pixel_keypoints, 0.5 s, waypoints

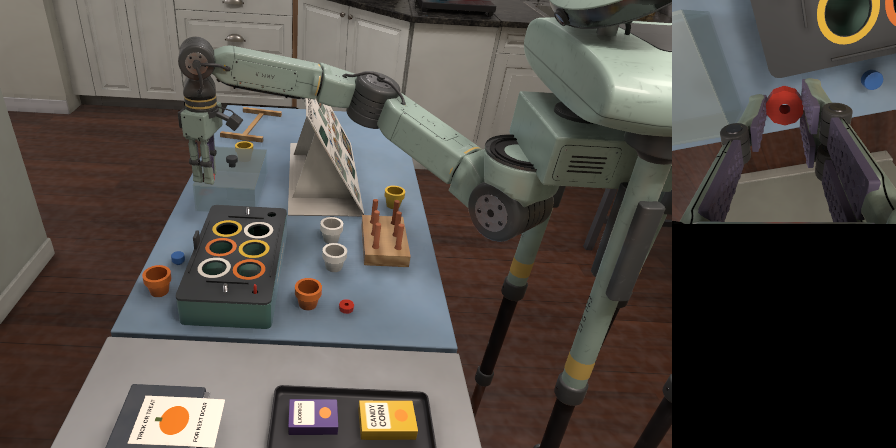R -282 -116 1138, -5 83 55, -23 53 -82, 27. Base. Camera 710, 5 -83 -55

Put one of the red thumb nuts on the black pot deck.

R367343500375414498368426502 B464507500
